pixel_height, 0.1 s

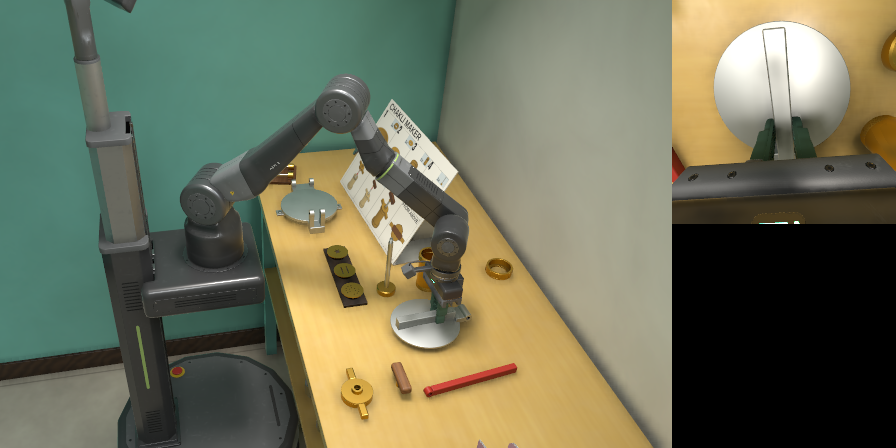R 281 1119 1202, 0 100 0, -30 0 96, 20. Base. Camera 1153, 2 58 81, 100 -4 0

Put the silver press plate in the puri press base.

R438299078500499500480 B500500500
